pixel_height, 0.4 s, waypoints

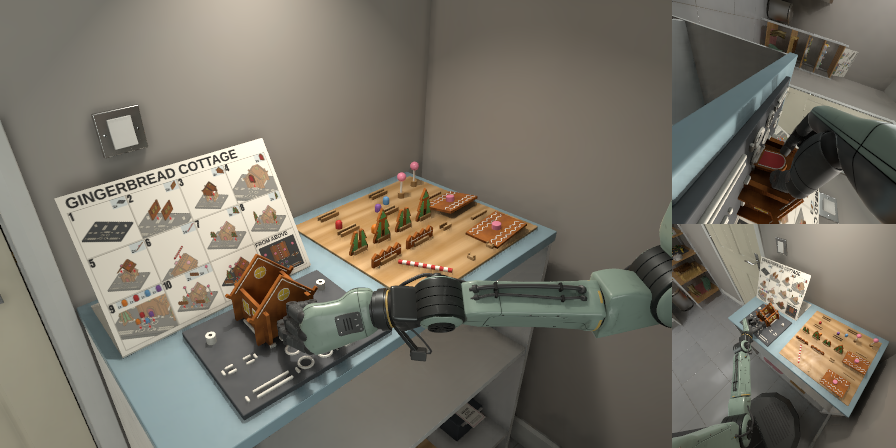R -91 573 662, -61 34 72, -77 -3 -64, 16, tips 20 33 149, 20 80 150, 8 54 76, -13 52 68. Camera 631, -2 50 87, 100 4 0

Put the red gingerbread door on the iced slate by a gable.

R292317057486500489485t501509498i501489498m500500500r500500500
